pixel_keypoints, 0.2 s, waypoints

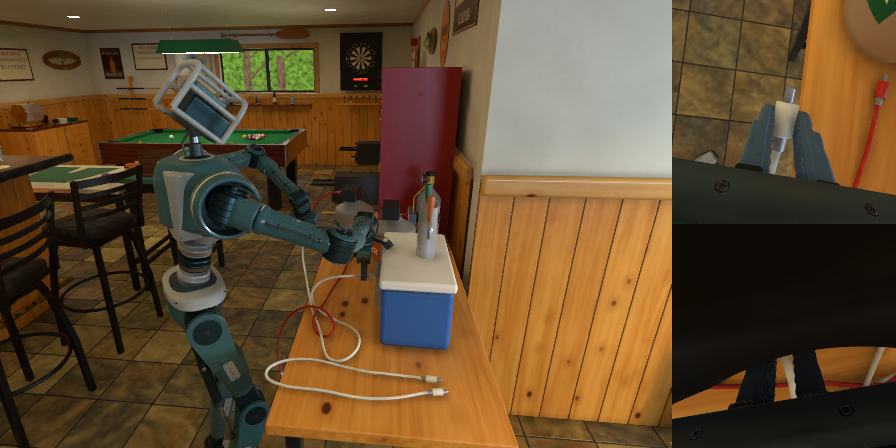R 100 183 1460, 1 93 37, -14 36 -92, 15. L -120 40 1729, 10 65 75, 98 6 -19, 18. Base. Camera 1605, -1 -93 -36

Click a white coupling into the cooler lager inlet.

R528529500 L466484500473513501468512499 B500500500
